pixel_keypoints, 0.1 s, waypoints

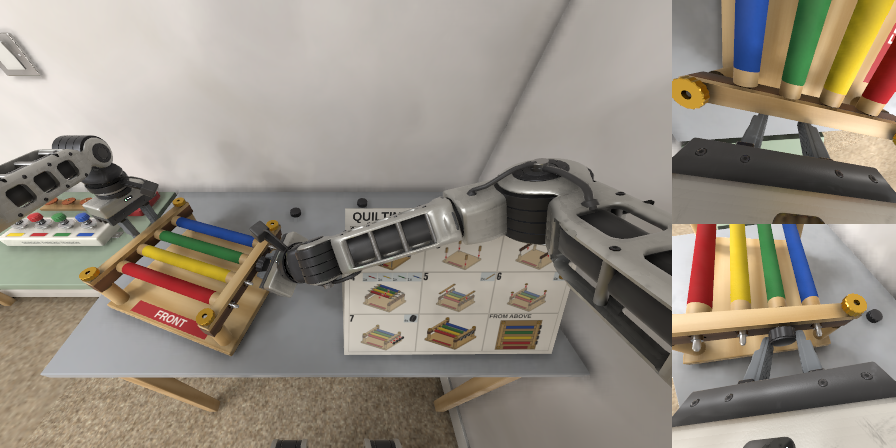R -150 93 516, -61 18 77, 30 -85 44, 33. L -469 15 586, 0 70 71, -31 67 -67, 41. Base. Head 0 45. Camera 529, 0 -71 -71

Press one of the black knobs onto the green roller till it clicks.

R455557499424581496436542504 L280450500300522495324494504 B500500500 E502500
